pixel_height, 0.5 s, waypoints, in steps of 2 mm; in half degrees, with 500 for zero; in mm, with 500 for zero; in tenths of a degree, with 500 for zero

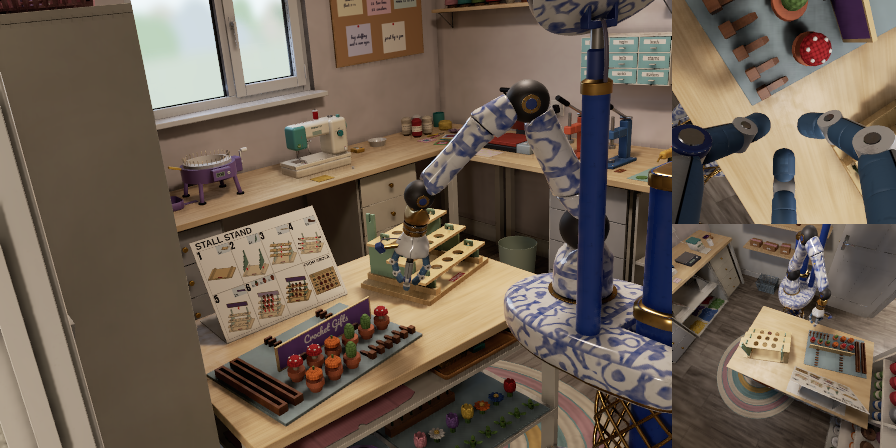R 116 698 1480, -16 97 17, 22 -14 97, 25, tips 0 -20 147, 18 10 147, -18 10 147. Base. Camera 1661, -3 33 94, 99 10 0

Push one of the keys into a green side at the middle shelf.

R410322419501507504501t500499500i500500500m500500500
